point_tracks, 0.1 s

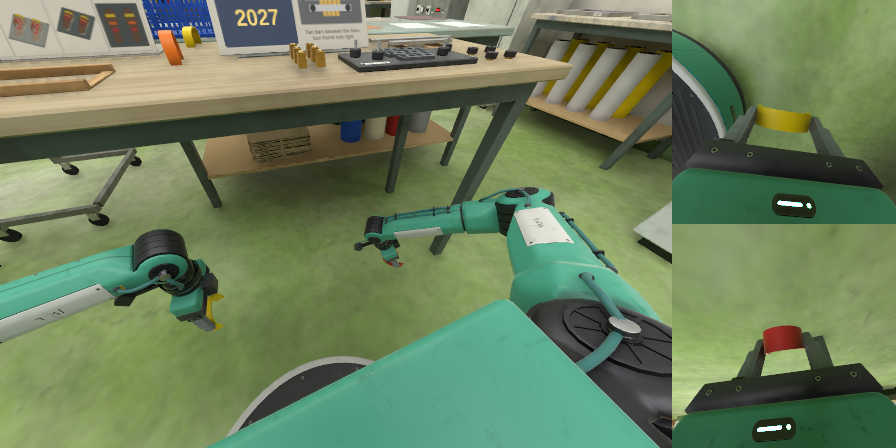R 224 132 875, 45 55 70, -20 -71 68, 54. L -298 200 531, -1 70 71, -31 -68 66, 78. Base. Head -23 46. Camera 922, 0 -69 -72
0: (383.2, 241.8, 0.790)
1: (396.0, 264.8, 0.849)
2: (388.9, 249.4, 0.900)
10: (185.5, 281.3, 0.446)
11: (210.6, 289.2, 0.564)
12: (207.8, 327.8, 0.499)
base: (0.000, 0.000, 0.000)
head: (-0.398, 0.799)

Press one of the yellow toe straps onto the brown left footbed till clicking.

0: (390.3, 238.4, 0.754)
1: (398.1, 265.6, 0.810)
2: (395.3, 251.1, 0.856)
10: (185.5, 281.2, 0.446)
11: (210.5, 290.6, 0.561)
12: (208.0, 325.9, 0.501)
